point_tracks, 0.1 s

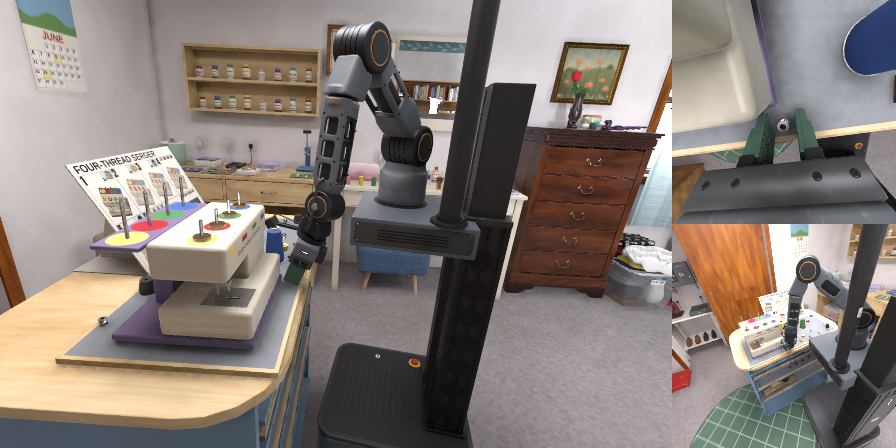R -101 121 778, -41 85 32, 4 -33 94, 28. Base. Camera 406, 5 -94 -33
0: (312.5, 231.0, 0.740)
1: (291.3, 278.0, 0.755)
2: (294.6, 268.5, 0.800)
base: (0.000, 0.000, 0.000)

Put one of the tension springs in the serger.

0: (312.2, 231.5, 0.740)
1: (292.1, 275.5, 0.768)
2: (293.5, 271.5, 0.787)
